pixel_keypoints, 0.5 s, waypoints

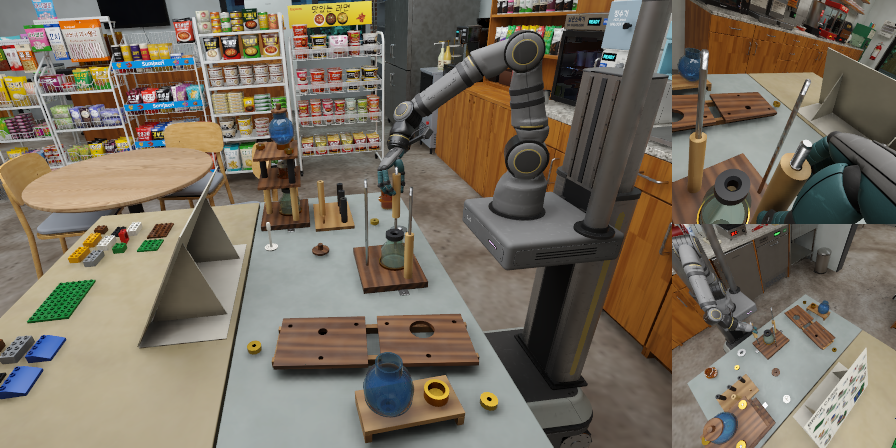R 161 -90 1059, 26 96 10, -87 28 -41, 15, tips 13 24 104, 18 51 105, 3 52 105. Base. Camera 615, -5 -89 -46

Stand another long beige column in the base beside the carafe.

R548430539561491536555494542t500509498i499495499m500496499
